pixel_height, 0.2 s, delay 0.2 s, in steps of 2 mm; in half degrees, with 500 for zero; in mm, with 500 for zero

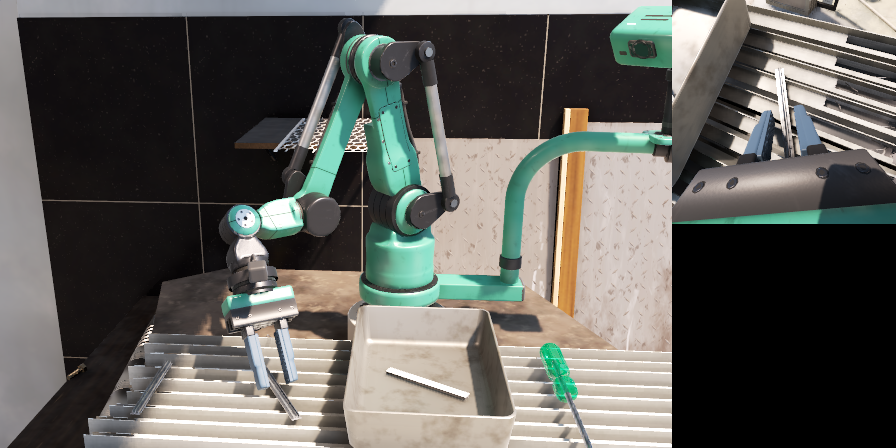R -70 391 691, 26 80 -55, -91 0 -42, 22. Camera 1378, 0 30 95, 100 1 0

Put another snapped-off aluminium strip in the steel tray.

R276378491500500500478
